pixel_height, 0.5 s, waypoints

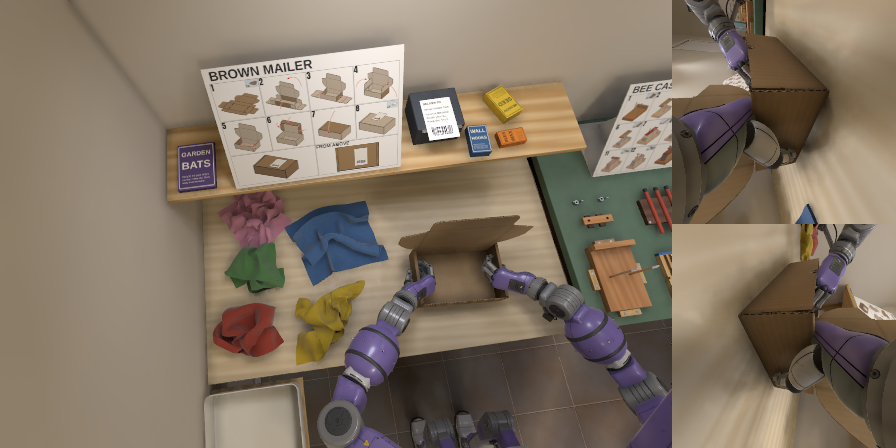R 463 1187 270, -5 67 74, -100 -3 -4, 7, tips 17 37 123, 21 58 124, 4 60 124, -13 60 122. L 224 1186 251, -9 65 75, -99 2 -14, 6, tips 19 -36 124, 21 -56 124, 4 -57 124, -13 -58 121. Base. Camera 1216, -1 95 32, 100 1 0

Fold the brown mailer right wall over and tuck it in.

R492264013505498501511t500493500i500508500m500507500r500508500 L412271016501502498511t498506500i500491500m500492501r500492500 B500500500
